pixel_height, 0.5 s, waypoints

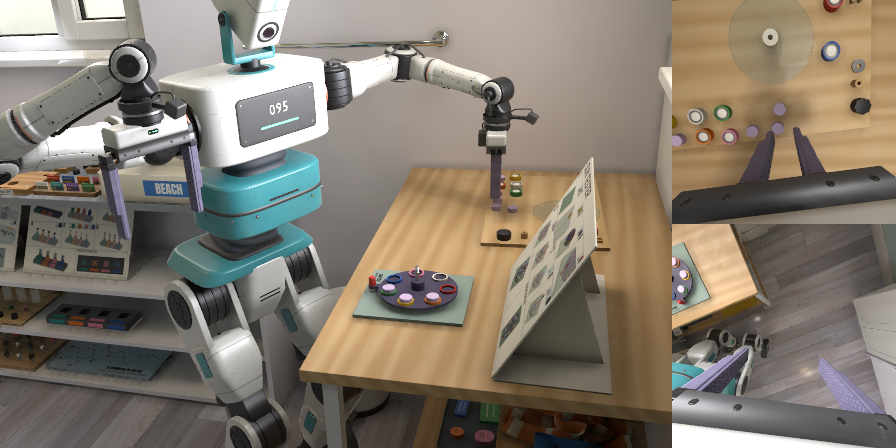R -324 444 1108, 0 100 0, -72 0 -69, 128. L 362 680 1728, -1 100 0, -23 -1 -97, 35. Base. Camera 748, -3 40 92, 100 7 0

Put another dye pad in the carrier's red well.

R160216304 L496190063501500499500 B500500500
